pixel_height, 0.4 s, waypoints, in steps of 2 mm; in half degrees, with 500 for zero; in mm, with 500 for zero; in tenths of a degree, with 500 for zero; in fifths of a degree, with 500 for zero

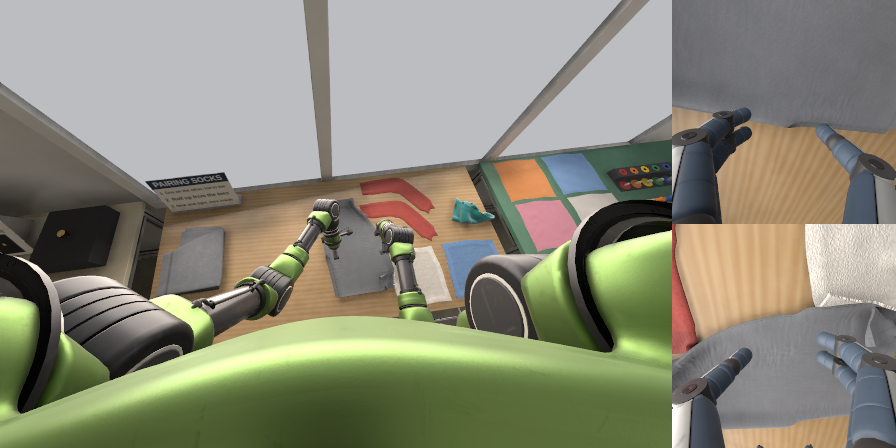R 197 932 332, 0 100 0, 22 0 -98, 71, tips 0 -44 145, 12 44 146, -12 44 147. L -15 933 304, 0 100 0, 27 0 -96, 71, tips 0 44 146, 12 -44 147, -12 -43 147. Base. Head -5 66. Camera 1818, 0 91 41, 100 0 0

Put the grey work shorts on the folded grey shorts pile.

R376244413501503500501t500500500i500500500m500500500 L334250410501506500501t500500500i500500500m500500500 B500500500 E500500
